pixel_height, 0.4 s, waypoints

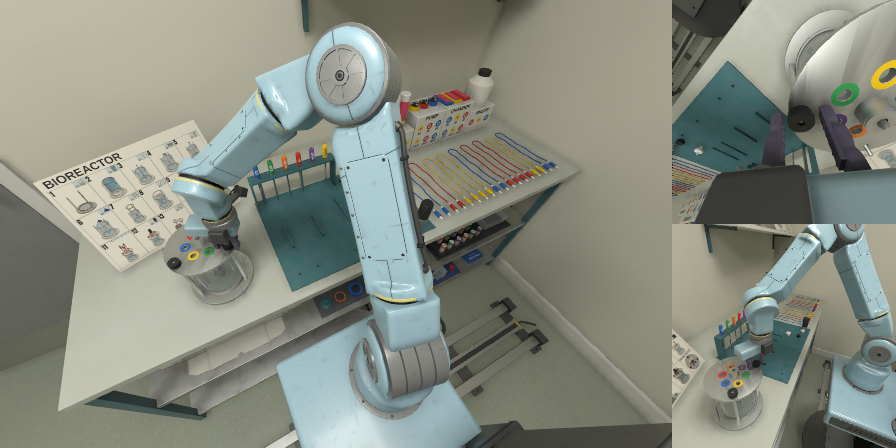R -243 520 362, 0 100 1, -100 0 0, 36. Base. Camera 710, 0 78 63, 100 0 0

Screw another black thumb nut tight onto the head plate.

R231241191500471499500 B500500500
